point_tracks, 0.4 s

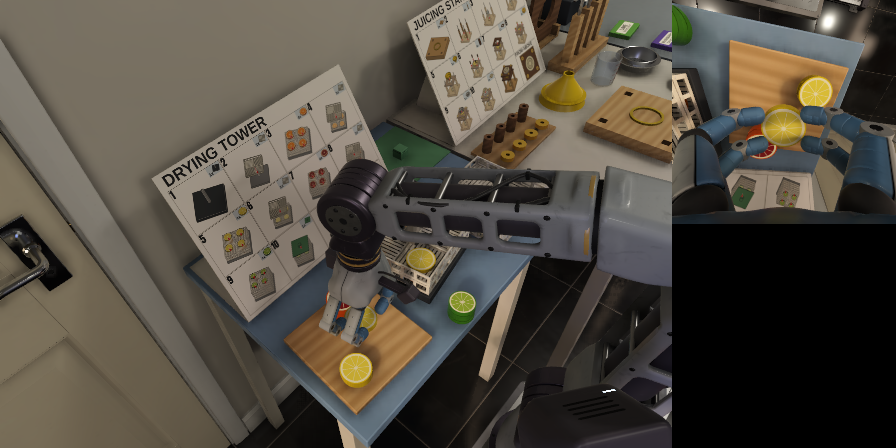R 39 149 754, 6 71 70, -56 61 -56, 34, tips 19 -26 130, 18 24 130, -18 26 130, -18 -26 131. Camera 1538, -9 -68 -73
0: (358.4, 269.4, 0.669)
1: (369.2, 306.2, 0.769)
2: (350.9, 331.1, 0.738)
3: (0.019, -0.026, 0.130)
4: (0.018, 0.024, 0.130)
5: (-0.018, 0.026, 0.130)
6: (-0.018, -0.026, 0.131)

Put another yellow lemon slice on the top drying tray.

0: (373.1, 194.5, 0.703)
1: (376.3, 245.0, 0.796)
2: (364.9, 259.9, 0.771)
3: (0.019, -0.025, 0.129)
4: (0.018, 0.020, 0.128)
5: (-0.018, 0.021, 0.129)
6: (-0.018, -0.020, 0.128)
